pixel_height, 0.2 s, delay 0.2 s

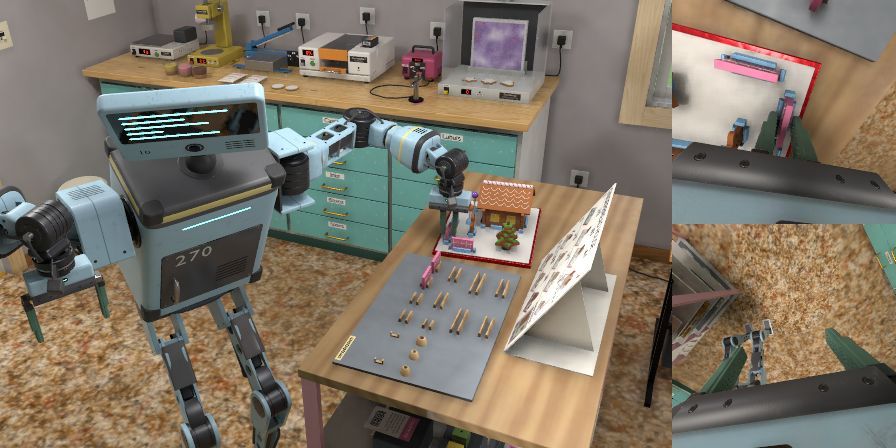R -524 751 1008, 0 100 0, -83 0 -56, 110. L 283 969 1680, 0 100 1, -94 0 33, 20. Base. Camera 1012, -2 49 87, 100 4 0

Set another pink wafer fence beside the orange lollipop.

L448224058500500500500 B500500500
